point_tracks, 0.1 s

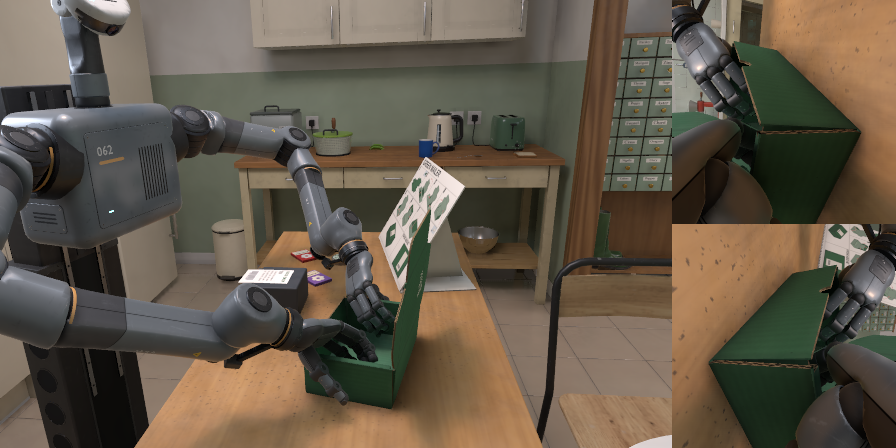R 23 257 796, 66 75 -4, 37 -28 89, 75, tips 16 2 124, 28 93 125, 6 93 125, -16 89 122. L 99 192 993, 67 74 2, 30 -29 91, 72, tips 17 -3 123, 28 -92 125, 6 -92 125, -17 -91 121. Base. Camera 522, -3 -95 -30
0: (301.4, 323.0, 0.801)
1: (338.7, 395.0, 0.754)
2: (358.5, 362.5, 0.838)
3: (0.016, 0.002, 0.124)
4: (0.028, 0.093, 0.125)
5: (0.006, 0.093, 0.125)
6: (-0.016, 0.089, 0.122)
10: (344.2, 272.6, 0.992)
11: (387.5, 305.8, 1.035)
12: (378.0, 326.7, 0.952)
13: (0.017, -0.003, 0.123)
14: (0.028, -0.092, 0.125)
15: (0.006, -0.092, 0.125)
16: (-0.017, -0.091, 0.121)
base: (0.000, 0.000, 0.000)

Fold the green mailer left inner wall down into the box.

0: (297.2, 301.8, 0.792)
1: (331.6, 377.4, 0.736)
2: (357.2, 339.8, 0.838)
3: (0.017, -0.011, 0.123)
4: (0.028, 0.102, 0.125)
5: (0.006, 0.105, 0.125)
6: (-0.018, 0.101, 0.121)
10: (342.1, 254.7, 0.982)
11: (386.1, 288.6, 1.027)
12: (376.0, 308.8, 0.941)
13: (0.017, -0.001, 0.123)
14: (0.028, -0.093, 0.125)
15: (0.006, -0.093, 0.125)
16: (-0.016, -0.093, 0.121)
